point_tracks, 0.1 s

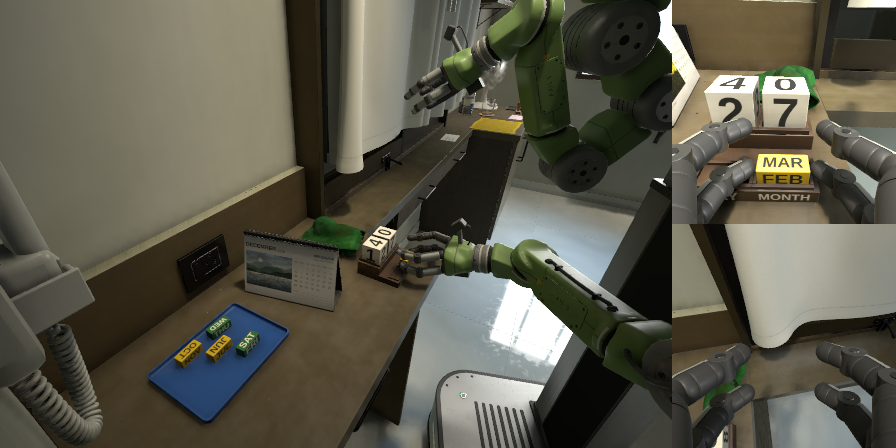R 199 -291 770, -59 27 77, 66 -39 64, 50, tips 19 -33 146, 18 33 146, -18 33 146, -18 -33 147. L 172 65 780, -82 -5 57, 53 -44 72, 50, tips 18 33 147, 18 -33 147, -18 -32 146, -18 30 146. Camera 505, 0 -86 -51
0: (465.5, 66.7, 0.678)
1: (412.3, 101.1, 0.748)
2: (427.2, 96.8, 0.793)
3: (0.019, -0.033, 0.146)
4: (0.018, 0.033, 0.146)
5: (-0.018, 0.033, 0.146)
6: (-0.018, -0.033, 0.147)
10: (459.9, 255.6, 0.711)
11: (412.9, 243.2, 0.805)
12: (401.9, 257.9, 0.755)
13: (0.018, 0.033, 0.147)
14: (0.018, -0.033, 0.147)
15: (-0.018, -0.032, 0.146)
16: (-0.018, 0.030, 0.146)

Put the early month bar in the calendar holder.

0: (465.6, 66.6, 0.678)
1: (412.4, 101.1, 0.748)
2: (427.3, 96.8, 0.793)
3: (0.019, -0.034, 0.147)
4: (0.018, 0.033, 0.147)
10: (459.9, 255.5, 0.711)
11: (412.9, 243.1, 0.805)
12: (401.9, 257.8, 0.755)
15: (-0.018, -0.032, 0.147)
16: (-0.018, 0.033, 0.146)
